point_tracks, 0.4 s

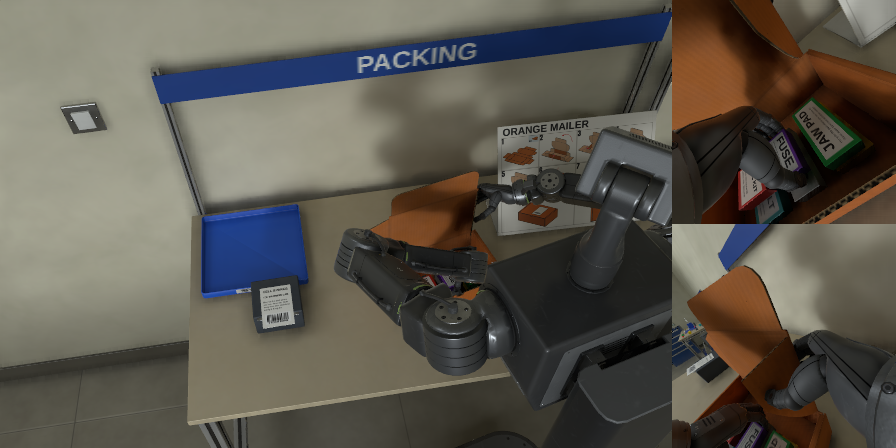R 332 -29 1517, -70 71 7, -56 -61 56, 37, tips 13 14 104, 18 64 105, 3 64 105, -10 61 103, -23 62 92. L 289 137 1556, 5 65 76, 35 70 -62, 55, tips 12 -5 105, 17 -73 105, 3 -73 105, -10 -73 102, -23 -69 92. Base. Camera 1327, -5 -65 -76
0: (503.9, 176.5, 1.509)
1: (477.1, 218.2, 1.501)
2: (461.3, 204.4, 1.533)
3: (0.013, 0.014, 0.104)
4: (0.018, 0.064, 0.105)
5: (0.003, 0.064, 0.105)
6: (-0.010, 0.061, 0.103)
7: (-0.023, 0.062, 0.092)
10: (453.2, 247.9, 1.464)
11: (455.6, 288.3, 1.532)
12: (442.0, 265.9, 1.579)
13: (0.012, -0.005, 0.105)
14: (0.017, -0.073, 0.105)
15: (0.003, -0.073, 0.105)
16: (-0.010, -0.073, 0.102)
17: (-0.023, -0.069, 0.092)
base: (0.000, 0.000, 0.000)

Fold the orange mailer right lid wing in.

0: (503.6, 176.7, 1.513)
1: (472.6, 214.6, 1.510)
2: (462.6, 205.3, 1.532)
3: (0.013, 0.021, 0.104)
4: (0.018, 0.059, 0.105)
5: (0.003, 0.060, 0.105)
6: (-0.010, 0.057, 0.103)
7: (-0.023, 0.058, 0.092)
10: (453.0, 248.6, 1.467)
11: (454.1, 286.6, 1.539)
12: (443.3, 268.9, 1.576)
13: (0.015, -0.028, 0.102)
14: (0.017, -0.062, 0.105)
15: (0.003, -0.066, 0.104)
16: (-0.010, -0.071, 0.102)
